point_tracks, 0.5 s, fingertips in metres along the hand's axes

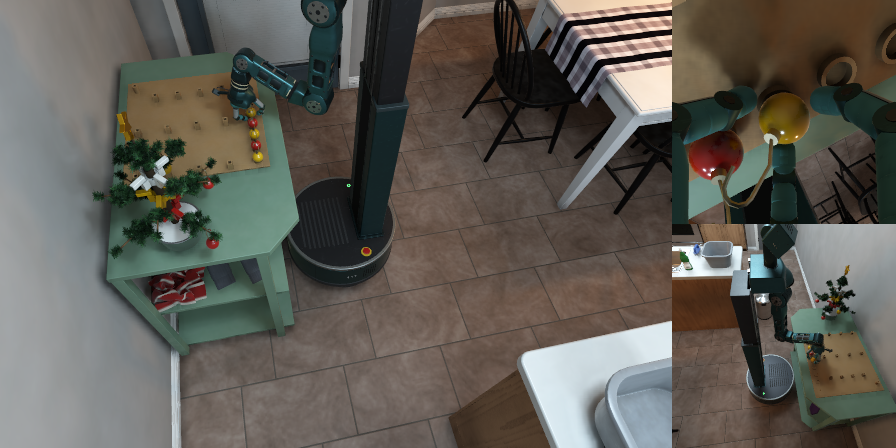R -319 -419 1660, 9 25 96, 63 -77 14, 44, tips 0 -31 153, 26 15 153, -26 15 153. Base. Camera 2048, 2 -53 -85
0: (239.8, 93.3, 1.544)
1: (243.7, 116.8, 1.655)
2: (254.9, 104.2, 1.664)
3 thumb: (0.000, -0.031, 0.153)
4 index: (0.026, 0.015, 0.153)
5 middle: (-0.026, 0.015, 0.153)
base: (0.000, 0.000, 0.000)

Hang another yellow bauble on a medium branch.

0: (241.8, 91.5, 1.546)
1: (243.2, 116.2, 1.654)
2: (255.8, 104.6, 1.667)
3 thumb: (0.000, -0.032, 0.152)
4 index: (0.027, 0.015, 0.153)
5 middle: (-0.027, 0.016, 0.152)
